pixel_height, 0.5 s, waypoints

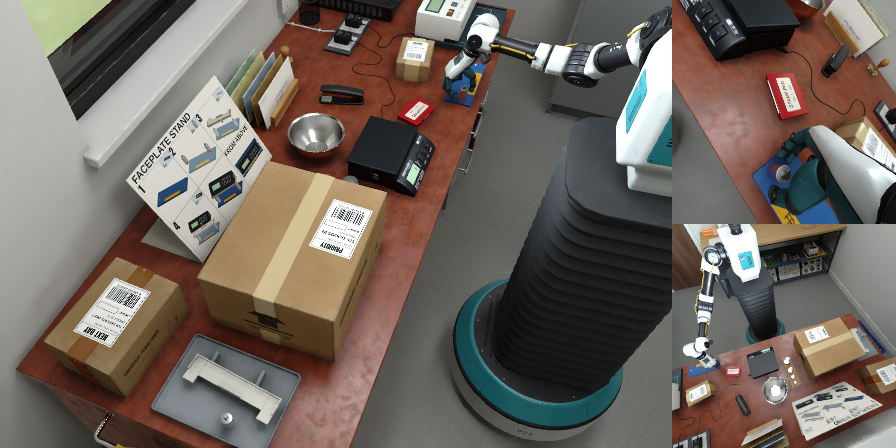R 401 1237 1508, 34 94 0, -94 34 -1, 38, tips 15 20 124, 23 73 125, 6 73 125, -9 40 66, -21 39 60. Base. Camera 1284, -1 79 62, 100 1 0

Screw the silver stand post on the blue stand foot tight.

R462091047500374500500t500500500i500501500m500500500r500500500l500500500 B500500500
